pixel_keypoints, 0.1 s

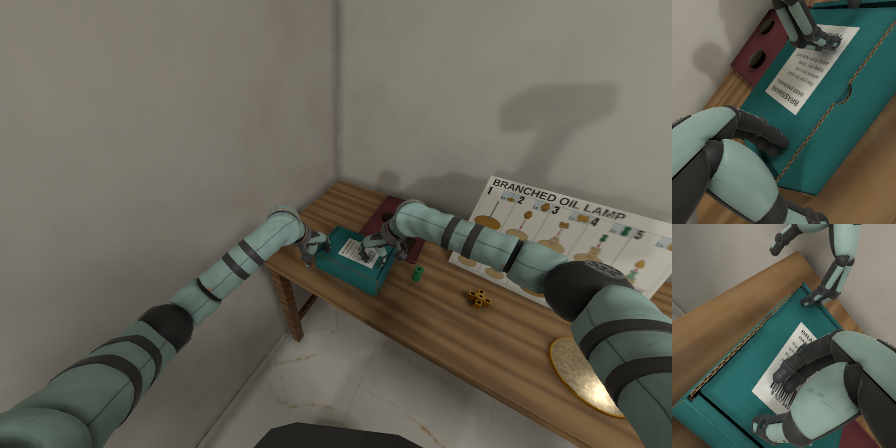R 109 109 657, 13 78 61, -85 -23 48, 32, tips 13 17 105, 18 61 105, 4 61 105. L -54 99 674, -3 77 64, -65 47 -60, 67, tips 13 0 104, 18 -79 106, 3 -79 105. Base. Head 5 37. Camera 612, -1 -75 -67

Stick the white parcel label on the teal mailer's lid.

R525504516536556511518546517t500500500i500504501m501503501 L480503508470563500492537509t500500500i500500500m500496500 B500500500 E500500
